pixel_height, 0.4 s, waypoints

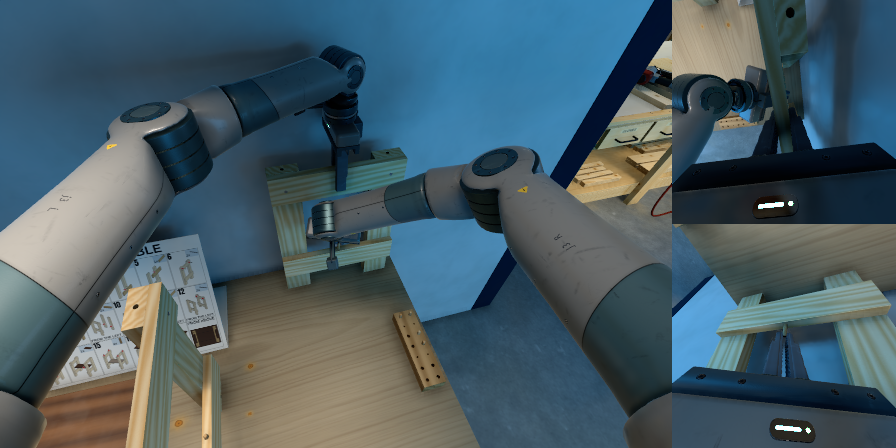R 8 711 613, 9 85 53, -99 0 16, 6. L 7 497 611, -1 100 0, -26 0 97, 19. Base. Head 0 46. Camera 913, 0 72 69, 100 0 0

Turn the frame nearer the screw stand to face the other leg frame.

R338240200501499500494 L338181416500499500482 B500500500 E500501
